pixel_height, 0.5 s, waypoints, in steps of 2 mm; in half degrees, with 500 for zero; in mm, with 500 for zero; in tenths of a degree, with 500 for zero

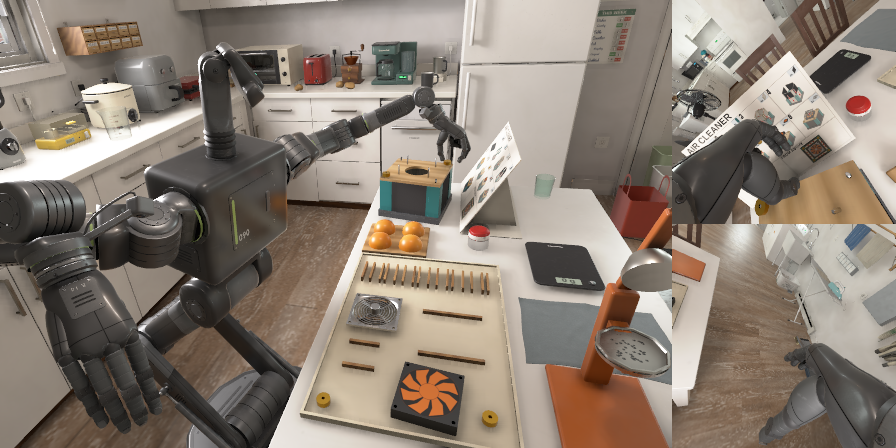R -267 384 351, 0 100 0, 66 0 -75, 96, tips 15 -12 123, 21 106 124, 4 106 125, -13 107 122, -28 104 102. L 362 486 1333, 0 100 0, -95 0 31, 40, tips 16 -19 124, 24 -74 125, 6 -74 125, -10 -41 65, -21 -39 59. Base. Camera 1452, -3 47 88, 100 6 0

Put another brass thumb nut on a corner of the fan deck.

R131377534500500500500 L456186471500515500499t500500500i500500500m500500500r500500500l500500499 B500500500
